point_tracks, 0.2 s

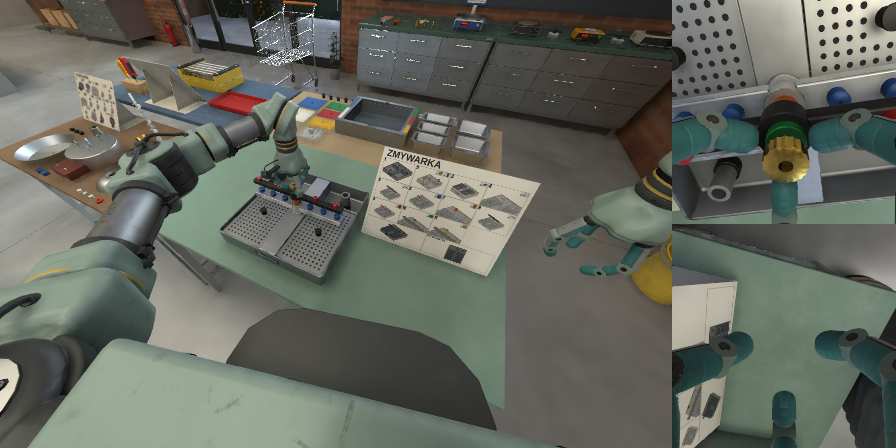R 451 56 427, 0 63 78, -66 58 -47, 48, tips 0 -32 147, 28 16 147, -28 16 147. L -131 -112 720, 0 63 78, -100 -7 6, 36, tips 0 26 133, 22 -13 132, -22 -13 132. Base. Camera 654, 0 -63 -78
0: (637.3, 209.8, 0.334)
1: (573.9, 241.1, 0.444)
2: (568.1, 264.1, 0.411)
3: (0.000, -0.032, 0.147)
4: (0.028, 0.016, 0.147)
5: (-0.028, 0.016, 0.147)
10: (288.1, 156.0, 0.626)
11: (285.8, 187.6, 0.721)
12: (302.9, 188.7, 0.718)
13: (0.000, 0.026, 0.133)
14: (0.022, -0.013, 0.132)
15: (-0.022, -0.013, 0.132)
base: (0.000, 0.000, 0.000)

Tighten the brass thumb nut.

0: (637.1, 209.7, 0.334)
1: (573.8, 240.9, 0.444)
2: (568.0, 264.1, 0.411)
5: (-0.029, 0.016, 0.147)
10: (288.2, 155.8, 0.627)
11: (286.5, 191.3, 0.711)
12: (302.0, 184.6, 0.731)
13: (0.000, 0.025, 0.132)
14: (0.023, -0.013, 0.133)
15: (-0.022, -0.012, 0.132)
